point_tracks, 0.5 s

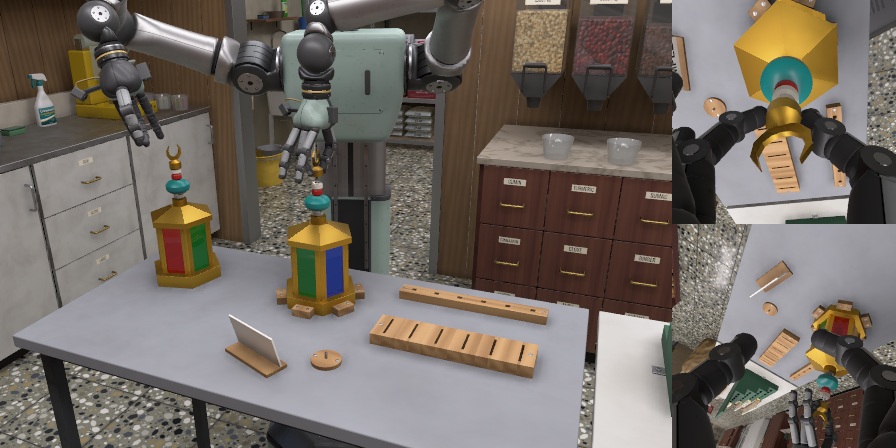R -378 -170 1154, 34 94 4, -12 0 99, 40, tips 0 -30 145, 23 102 129, 0 28 147, -23 103 129. L -41 -120 1261, -1 94 33, 65 -25 72, 20, tips 0 19 144, 23 -78 145, 0 -18 146, -23 -78 145. Base. Camera 1489, -2 -93 -36
0: (118.3, 76.6, 1.149)
1: (137.1, 133.0, 1.124)
2: (143.4, 137.5, 1.184)
3: (0.000, -0.030, 0.145)
4: (0.023, 0.102, 0.129)
5: (0.000, 0.028, 0.147)
6: (-0.023, 0.103, 0.129)
10: (315.3, 109.5, 1.222)
11: (321.7, 164.8, 1.276)
12: (309.1, 168.2, 1.247)
13: (0.000, 0.019, 0.144)
14: (0.023, -0.078, 0.145)
15: (0.000, -0.018, 0.146)
16: (-0.023, -0.078, 0.145)
base: (0.000, 0.000, 0.000)

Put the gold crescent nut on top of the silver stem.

0: (118.5, 76.5, 1.149)
1: (137.2, 132.9, 1.124)
2: (143.5, 137.4, 1.183)
3: (0.000, -0.029, 0.145)
4: (0.023, 0.102, 0.130)
5: (0.000, 0.029, 0.147)
6: (-0.023, 0.102, 0.130)
10: (315.4, 113.7, 1.225)
11: (319.5, 169.3, 1.274)
12: (311.5, 171.5, 1.255)
13: (0.000, 0.005, 0.139)
14: (0.023, -0.077, 0.145)
15: (0.000, 0.005, 0.136)
